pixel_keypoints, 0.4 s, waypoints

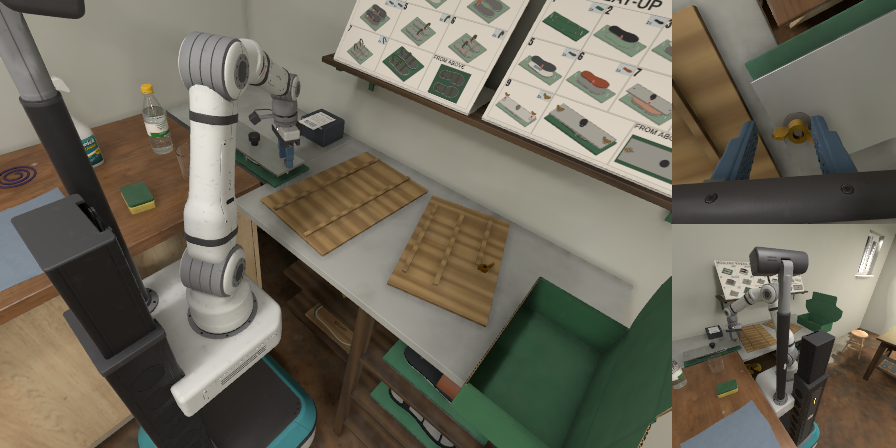R -152 -199 1135, -7 73 67, -44 -63 64, 48. Base. Camera 711, 8 -73 -68

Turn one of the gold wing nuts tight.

R463352496468415495457396498
